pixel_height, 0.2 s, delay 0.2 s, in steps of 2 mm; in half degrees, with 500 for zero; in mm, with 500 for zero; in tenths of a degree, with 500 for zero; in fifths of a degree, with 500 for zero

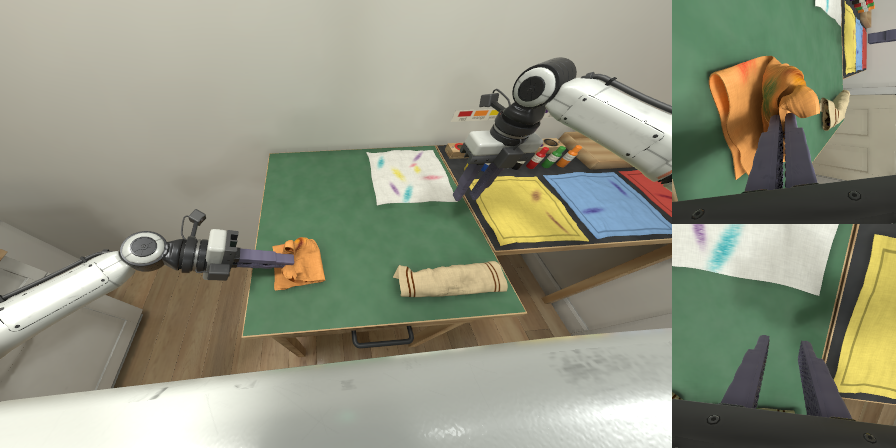R 333 420 395, 0 100 1, 100 0 8, 34. L -113 475 234, 87 47 16, 46 -88 9, 4. Base. Head -6 54. Camera 1322, 0 81 58, 100 0 0

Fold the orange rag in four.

R466193451500500500500 L286261422501500497496 B500500500 E499500
